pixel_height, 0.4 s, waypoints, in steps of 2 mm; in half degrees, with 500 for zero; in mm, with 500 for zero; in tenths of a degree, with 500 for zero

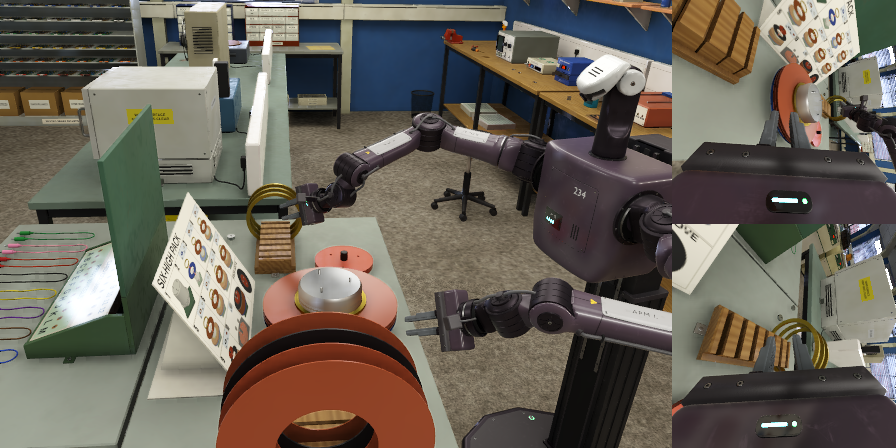R -133 676 1471, -75 46 47, -21 -84 50, 24. L 166 667 918, -72 49 49, -9 -77 63, 16. Base. Camera 1680, 1 44 90, 100 -2 0

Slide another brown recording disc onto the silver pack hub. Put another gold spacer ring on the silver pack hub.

R272202501549501507500 L416311552449503494500 B500500500
